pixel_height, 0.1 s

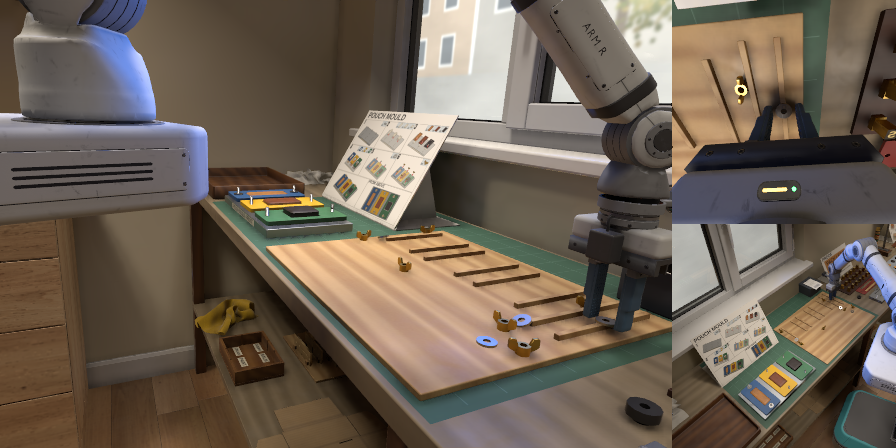R 360 242 547, 0 100 0, 43 0 -90, 32. Base. Camera 270, 1 24 97, 100 -5 0

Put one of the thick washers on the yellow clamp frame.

R606313029500500500470 B500500500
